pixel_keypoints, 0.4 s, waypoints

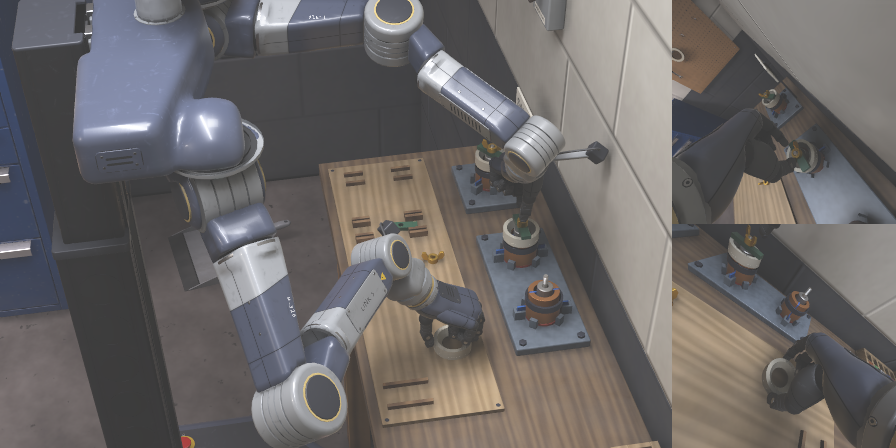R 183 178 1763, 4 73 68, 99 -12 8, 36, tips 16 12 125, 15 82 125, 6 45 65, -10 42 57, -21 41 52. L 306 -28 1840, 3 76 64, 3 64 -77, 10, tips 15 -29 125, 15 -65 125, 6 -44 74, -9 -40 66, -22 -39 59. Base. Camera 1299, -5 -76 -64

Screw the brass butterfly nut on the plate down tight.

R617589500602670500627665500t500507500i500493500m500500500r500500500l501500500 L689395505685490506682475504t500500500i500500501m500500500r500500500l500500500 B500500500
